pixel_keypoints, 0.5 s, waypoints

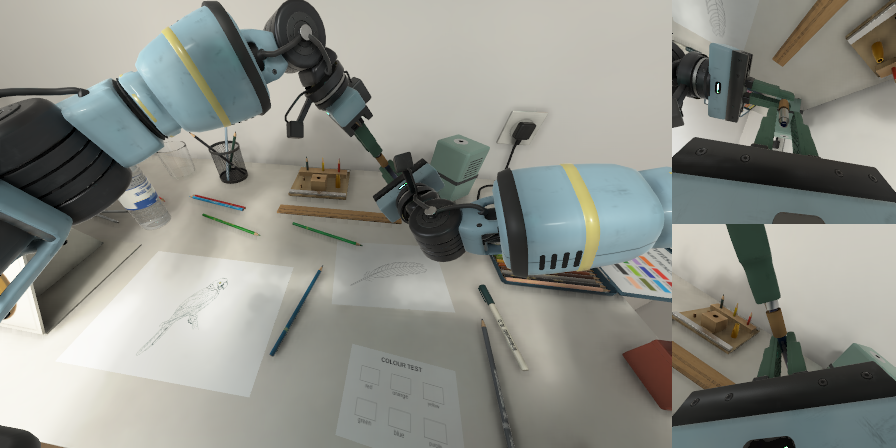R 114 -119 485, -17 -62 77, 76 -58 -30, 10. L 69 -151 436, 61 47 64, -29 -61 73, 21. Base. Camera 368, 0 -73 -68

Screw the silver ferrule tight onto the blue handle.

R575460500548421497555412503 L496307500532381482536386519 B500500500
